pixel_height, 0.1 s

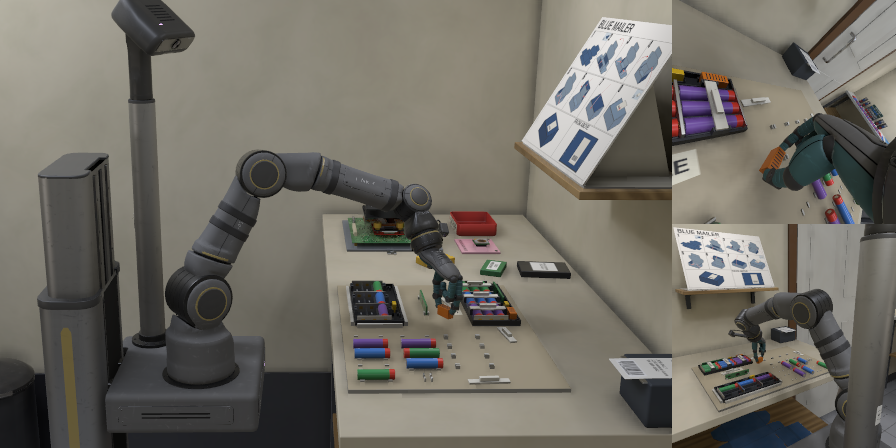R 225 614 1601, 0 100 0, 54 0 -84, 18, tips 13 17 105, 12 58 105, 5 37 55. Base. Camera 668, 0 27 96, 100 -1 0

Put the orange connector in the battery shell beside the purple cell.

R429296069500521500485t501512498i502489498m500501499 B500500500
